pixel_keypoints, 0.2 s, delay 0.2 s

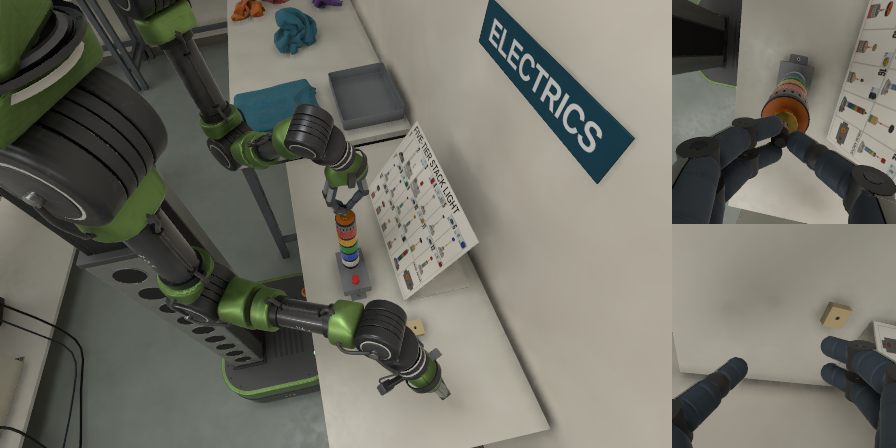R 189 293 721, 35 32 88, -53 -70 47, 56, tips 0 -37 145, 12 37 147, -12 36 147. L 21 -44 798, 0 59 81, 96 -22 16, 3, tips 0 11 145, 12 -10 146, -12 -8 146. Base. Camera 947, -9 -56 -83

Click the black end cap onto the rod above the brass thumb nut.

R581711500602735498576682502t500501500i500500500m500500500 L509420513512473511506476512t500494498i500505498m500503499 B500500500
